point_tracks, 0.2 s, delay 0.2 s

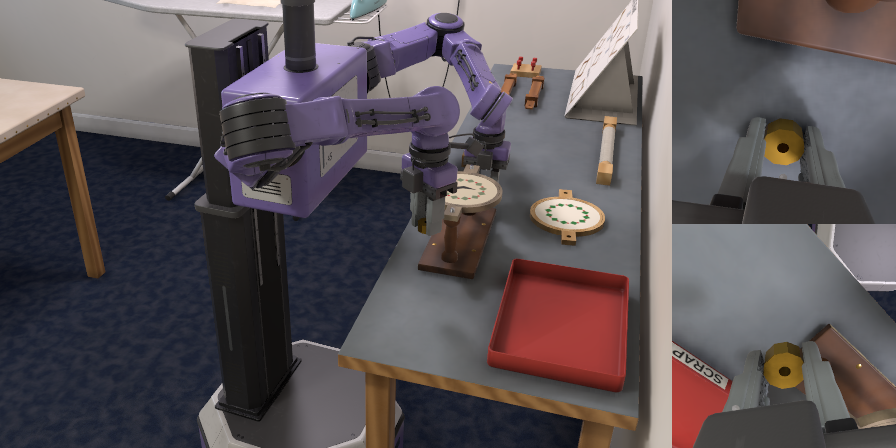R 161 -2 1338, 2 86 50, -56 -41 72, 30. L 338 -73 1720, 2 86 50, -94 -15 30, 30. Base. Camera 1598, -2 -87 -50
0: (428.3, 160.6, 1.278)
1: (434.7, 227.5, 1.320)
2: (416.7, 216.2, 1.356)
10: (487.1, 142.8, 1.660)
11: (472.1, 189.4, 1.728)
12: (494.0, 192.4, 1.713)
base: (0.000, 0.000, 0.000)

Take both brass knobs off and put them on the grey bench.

0: (424.4, 181.5, 1.289)
1: (423.8, 244.0, 1.341)
2: (420.2, 238.3, 1.357)
10: (487.0, 142.5, 1.660)
11: (478.5, 190.1, 1.723)
12: (487.2, 191.3, 1.717)
